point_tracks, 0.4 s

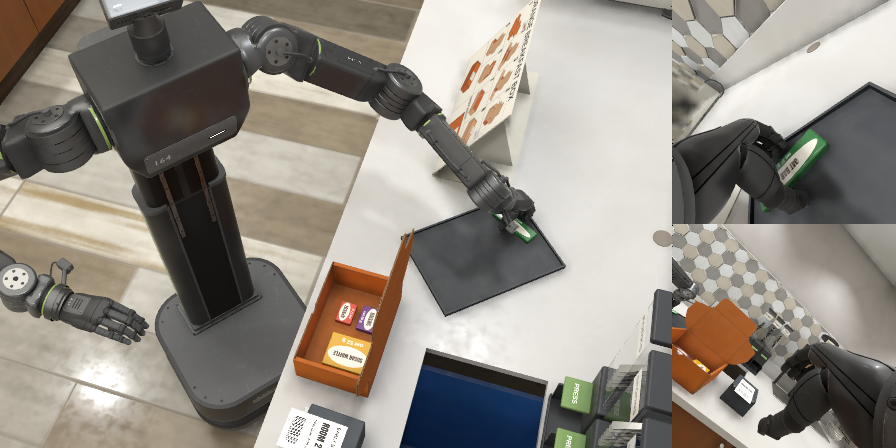R -363 185 1307, 64 58 50, 71 -19 -68, 62, tips 13 2 105, 18 76 105, 4 77 105, -10 77 102, -23 78 91. L 410 -3 1699, 3 57 82, -84 46 -29, 59, tips 13 -4 104, 18 -75 105, 3 -75 106, -10 -75 102, -22 -73 92. Base. Camera 2323, -3 -56 -83
0: (74.1, 291.2, 1.246)
1: (117.8, 329.7, 1.335)
2: (141.7, 325.5, 1.279)
3: (0.013, 0.002, 0.105)
4: (0.018, 0.076, 0.105)
5: (0.004, 0.077, 0.105)
6: (-0.010, 0.077, 0.102)
7: (-0.023, 0.078, 0.091)
10: (522.7, 190.0, 1.601)
11: (500.3, 229.6, 1.688)
12: (526.5, 213.7, 1.711)
13: (0.013, -0.004, 0.104)
14: (0.018, -0.075, 0.105)
15: (0.003, -0.075, 0.106)
16: (-0.010, -0.075, 0.102)
17: (-0.022, -0.073, 0.092)
base: (0.000, 0.000, 0.000)

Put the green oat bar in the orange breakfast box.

0: (74.1, 291.3, 1.246)
1: (117.8, 329.7, 1.335)
2: (141.7, 325.6, 1.279)
6: (-0.010, 0.078, 0.102)
10: (522.5, 190.0, 1.601)
11: (501.7, 228.6, 1.690)
12: (524.7, 214.7, 1.710)
13: (0.013, -0.009, 0.104)
14: (0.018, -0.070, 0.105)
15: (0.003, -0.070, 0.106)
16: (-0.010, -0.070, 0.102)
17: (-0.023, -0.071, 0.092)
